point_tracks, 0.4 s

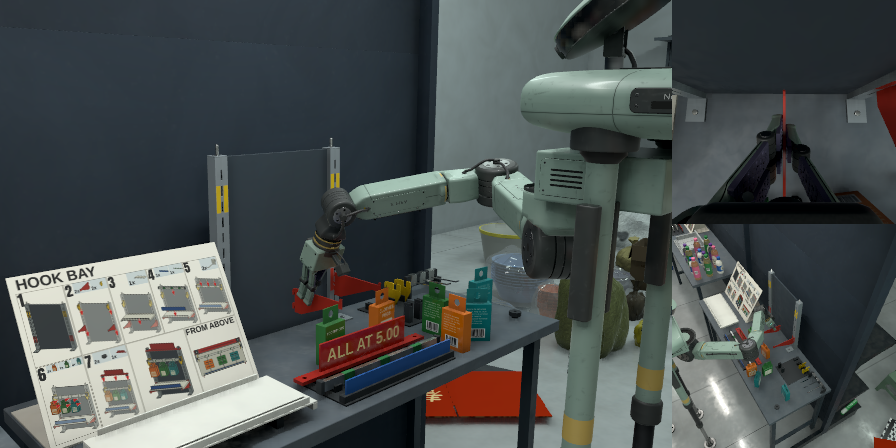R -67 168 1587, -30 83 47, 72 -13 68, 3. Base. Camera 575, 0 -98 -19
0: (321.3, 252.7, 1.531)
1: (303.3, 294.5, 1.580)
2: (310.4, 292.6, 1.595)
base: (0.000, 0.000, 0.000)

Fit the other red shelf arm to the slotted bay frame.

0: (308.0, 243.8, 1.495)
1: (290.5, 286.8, 1.545)
2: (297.1, 285.2, 1.559)
